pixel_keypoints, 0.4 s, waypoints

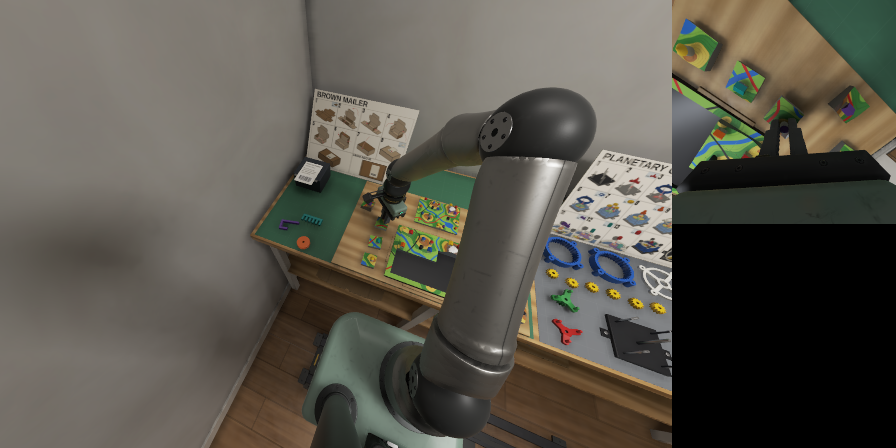R 177 -20 803, 0 54 84, -37 -78 50, 12. Base. Camera 724, 0 -55 -84

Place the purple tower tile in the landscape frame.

R585465408575502423572495417 B500500500
